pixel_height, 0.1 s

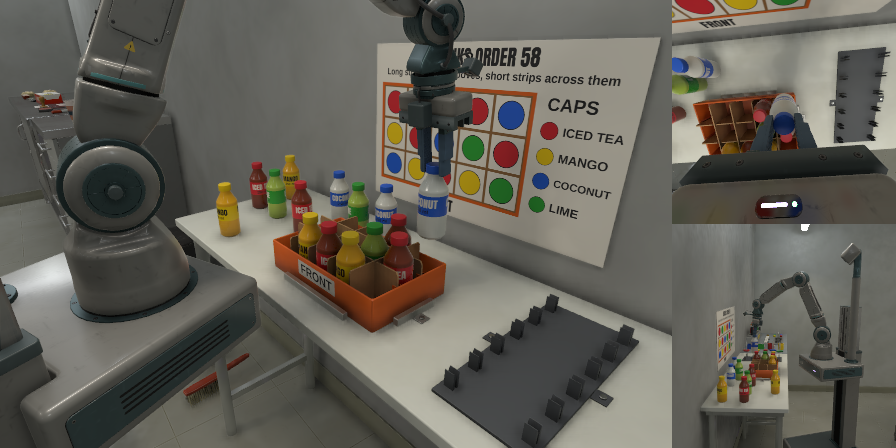R 162 195 694, 10 99 7, 62 0 -78, 28. Base. Camera 434, -1 39 92, 100 2 0

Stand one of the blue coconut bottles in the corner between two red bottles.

R425173230500500501496 B500500500
